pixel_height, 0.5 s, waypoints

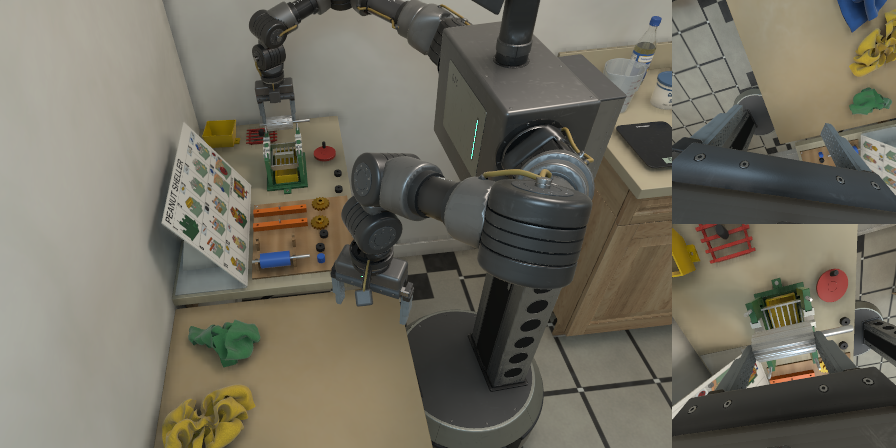R -225 868 1361, 0 100 0, 100 0 9, 80. L 22 745 546, -1 100 0, -92 0 40, 110. Base. Camera 1059, -4 70 71, 100 6 0

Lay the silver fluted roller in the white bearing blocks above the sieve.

R279124161500500500490 L371306313 B500500500
